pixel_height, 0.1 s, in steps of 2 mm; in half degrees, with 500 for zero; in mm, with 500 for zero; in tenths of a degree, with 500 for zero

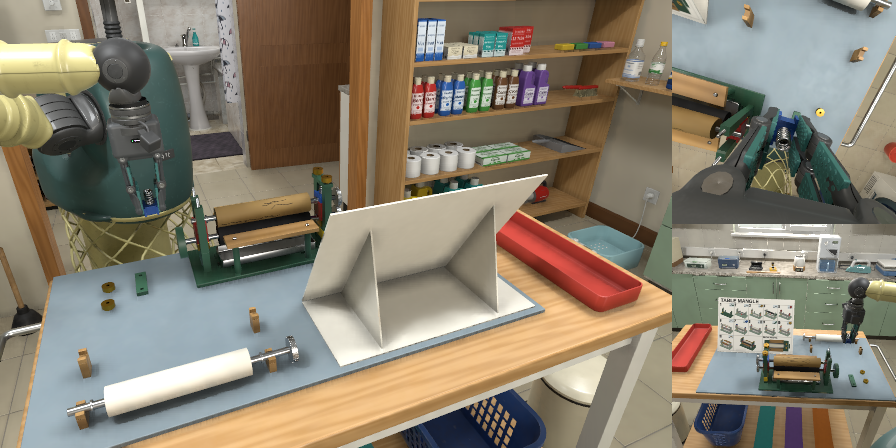R -340 353 778, 1 100 0, -92 1 -39, 24. Base. Camera 1439, 0 46 89, 100 0 0

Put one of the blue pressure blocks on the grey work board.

R137229519499500501490 B500500500
